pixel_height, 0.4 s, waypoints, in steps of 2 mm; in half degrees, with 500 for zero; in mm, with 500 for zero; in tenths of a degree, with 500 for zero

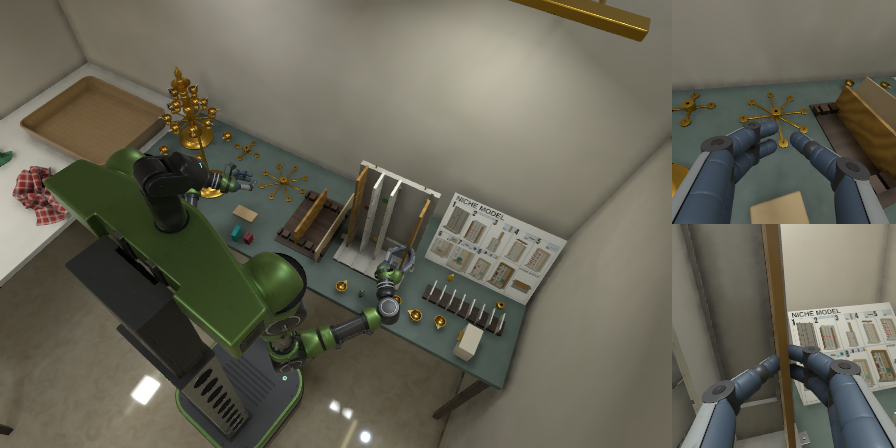R 328 1250 742, 60 -4 80, 80 -1 -60, 3, tips 0 -11 145, 12 10 146, -12 9 146. L -253 1303 1074, 62 52 59, 69 -2 -72, 13, tips 0 15 146, 12 -14 146, -12 -14 146. Base. Camera 2276, 5 83 56, 100 -6 0

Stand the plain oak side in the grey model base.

R407249513502500500497t500521489i500483492m500484492 L250179486500500500501t500500500i500500500m500500500 B500500500
